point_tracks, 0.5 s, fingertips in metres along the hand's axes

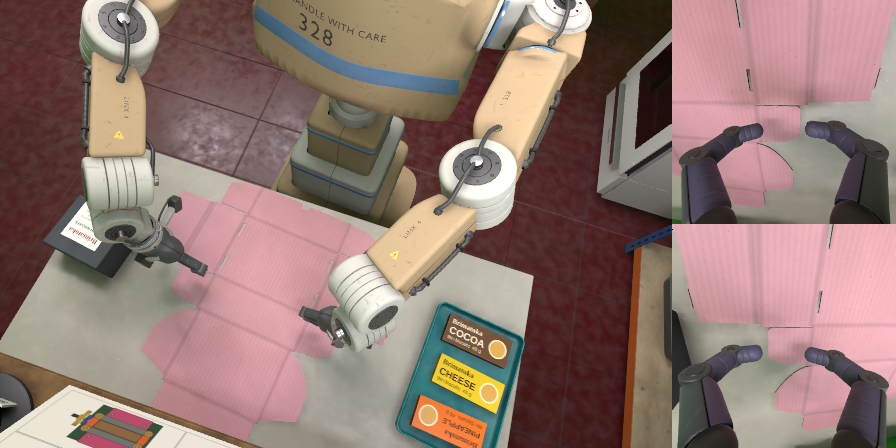R -295 80 818, 8 40 91, 92 32 -23, 44, tips 0 -31 130, 0 30 130. L -8 197 793, -20 29 94, 90 43 6, 44, tips 0 30 130, 0 -30 130. Base. Camera 854, 6 -36 -93
0: (153.4, 241.6, 0.709)
1: (168.9, 258.5, 0.825)
2: (196.7, 270.0, 0.811)
3 thumb: (0.000, -0.031, 0.130)
4 index: (0.000, 0.030, 0.130)
10: (344.5, 324.1, 0.680)
11: (345.8, 335.1, 0.795)
12: (315.3, 320.9, 0.791)
13 thumb: (0.000, 0.030, 0.130)
14 index: (0.000, -0.030, 0.130)
base: (0.000, 0.000, 0.000)

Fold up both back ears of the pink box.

0: (154.1, 242.6, 0.709)
1: (168.5, 259.6, 0.825)
2: (196.5, 271.1, 0.812)
10: (343.1, 325.0, 0.679)
11: (345.3, 337.1, 0.792)
12: (314.5, 322.8, 0.789)
13 thumb: (0.000, 0.031, 0.129)
